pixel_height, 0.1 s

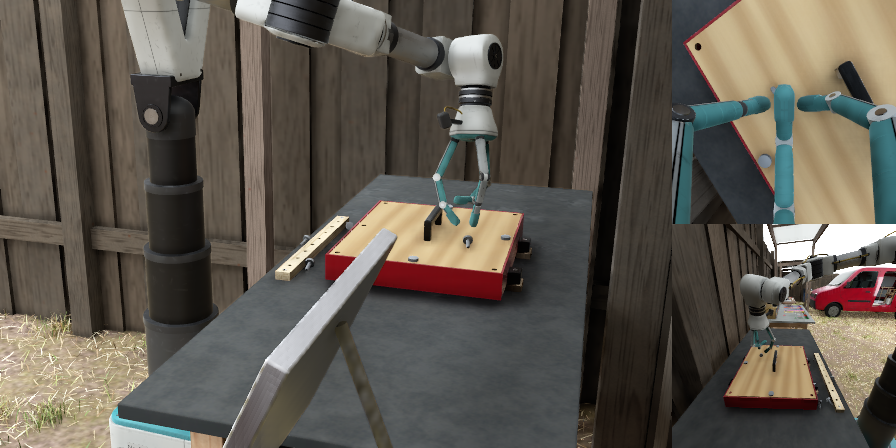R 240 419 1377, -5 96 -28, -19 27 94, 39, tips 0 -22 200, 19 11 199, 29 -17 160. Base. Camera 521, 0 30 96, 100 0 0

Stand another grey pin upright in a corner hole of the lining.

R468218102496441519500t500500500i500499500m500500500 B500500500
